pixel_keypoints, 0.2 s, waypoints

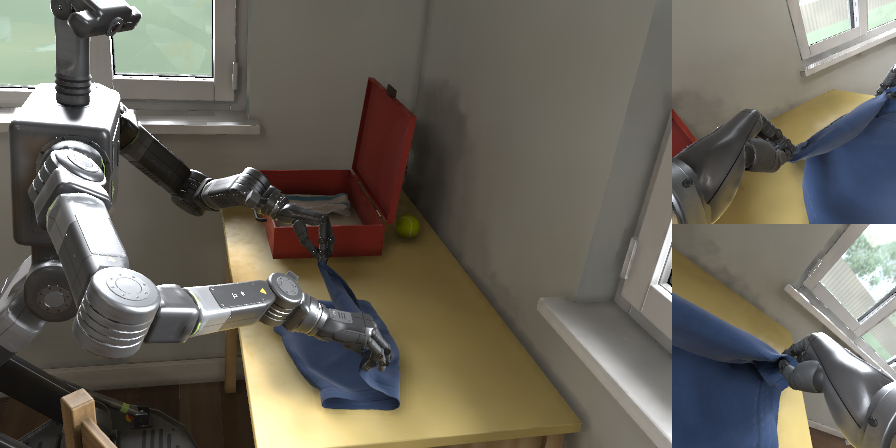R 57 253 1223, 32 84 43, 94 -32 -6, 0, tips 22 63 116, 20 86 129, 4 43 124, -13 69 122, -27 71 110. L -30 72 1460, 33 94 7, -94 32 10, 0, tips 15 -44 124, 24 -48 125, 5 -49 127, -13 -47 122, -28 -49 109. Base. Camera 818, 8 -90 -43

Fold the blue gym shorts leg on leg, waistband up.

R504632501521709501531704501t497502499i500502499m500497498r500500500l500500500 L458479499472556500481552500t503476489i495515493m500509495r500499500l500500500
